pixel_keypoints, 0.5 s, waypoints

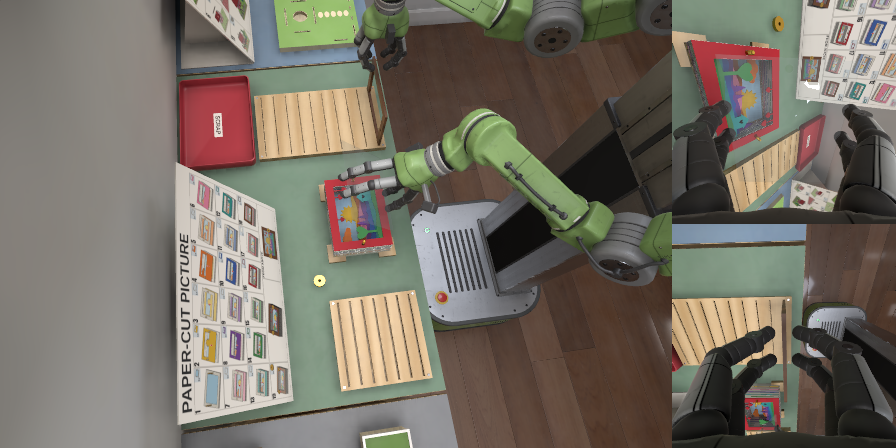R 95 -373 970, -5 35 94, 99 -11 9, 18, tips 19 -17 146, 18 17 147, -18 17 146, -18 -17 146. L 68 -63 868, -72 33 61, -68 -16 -72, 125, tips 18 73 146, 18 -67 147, -18 -68 147, -18 72 146. Base. Camera 941, 5 -34 -94

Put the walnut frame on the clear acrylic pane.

R549189503530254503550251503t500500500i500500500m500501500r500499500 L543431497496471581554468497t500487503i500528504m500528505r500466505 B500500500
